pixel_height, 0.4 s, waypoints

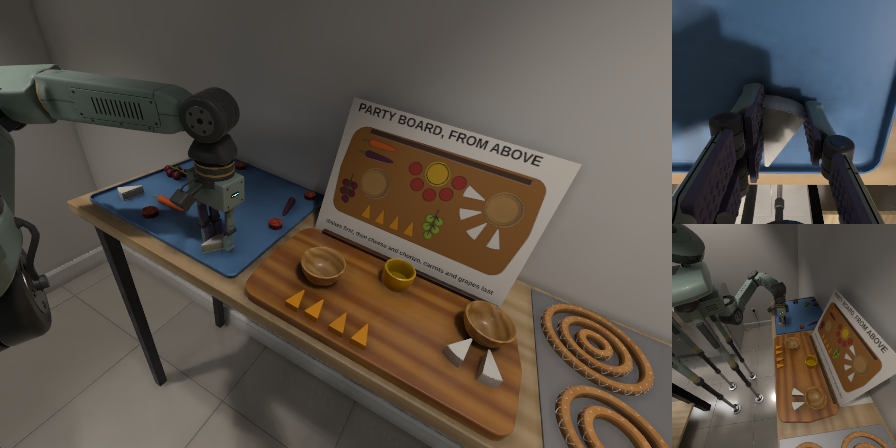R -167 410 466, 0 100 0, 89 0 -46, 27. Base. Camera 435, 10 58 81, 99 -16 0

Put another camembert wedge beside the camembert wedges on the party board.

R241223084500467500494 B500500500
